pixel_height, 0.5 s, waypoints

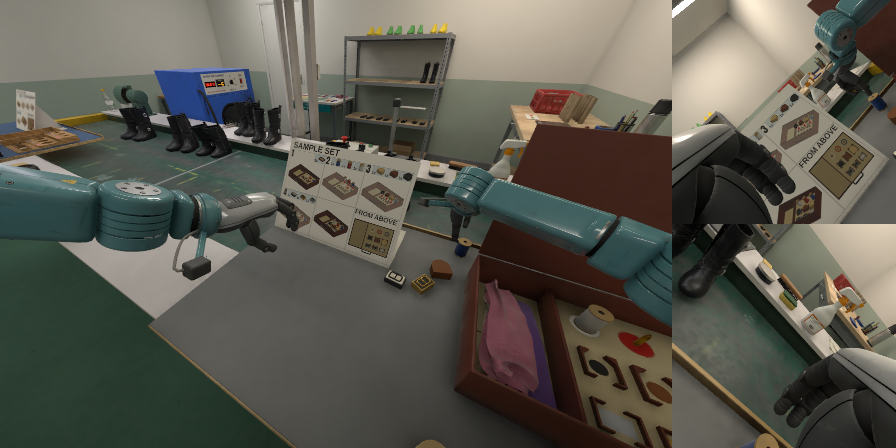R 342 391 490, 17 98 3, 58 -13 81, 47, tips 15 16 125, 21 78 125, 4 78 125. L -108 286 340, 28 91 31, -62 42 -66, 41, tips 15 -19 124, 21 -75 125, 4 -75 125. Base. Head 0 37. Camera 490, 0 60 80, 100 0 0

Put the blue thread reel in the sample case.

R467231087498531498501t500500500i500499500m500499500 L280235204500500500501t500499500i500501500m500500500 B500500500 E500500
